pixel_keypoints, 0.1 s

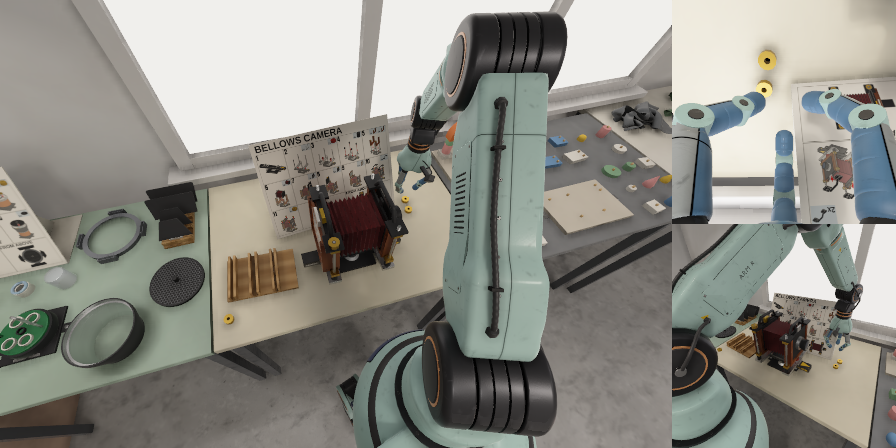R 221 -124 874, 0 57 82, -97 -20 14, 38, tips 0 -27 147, 23 13 147, -23 14 147. Base. Camera 771, 0 -56 -83

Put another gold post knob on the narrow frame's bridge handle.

R578407560577449555563444554i500500500m500500500 B500500500
